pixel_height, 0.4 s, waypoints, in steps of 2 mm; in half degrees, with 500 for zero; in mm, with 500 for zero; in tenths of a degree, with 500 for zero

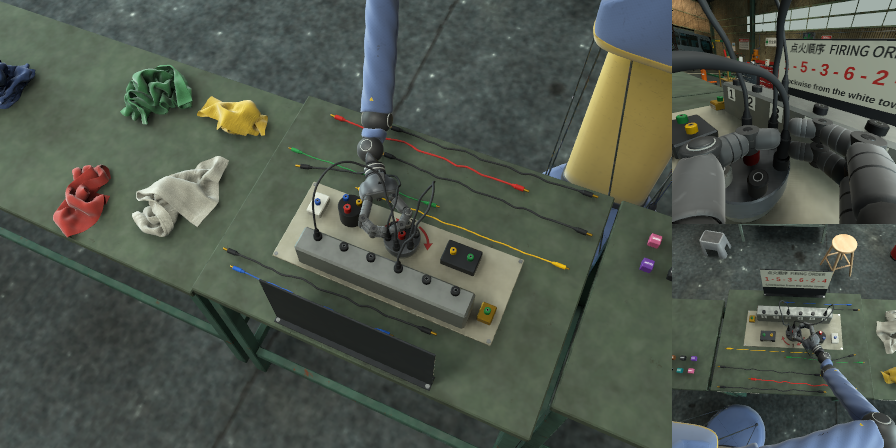R -13 1666 847, 16 13 -98, -98 -6 -17, 7, tips 0 -15 157, 15 13 159, -15 15 159. Base. Camera 2623, -8 88 47, 100 9 0

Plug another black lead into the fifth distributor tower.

R387231479500500500512t500493502i500506502m500504501
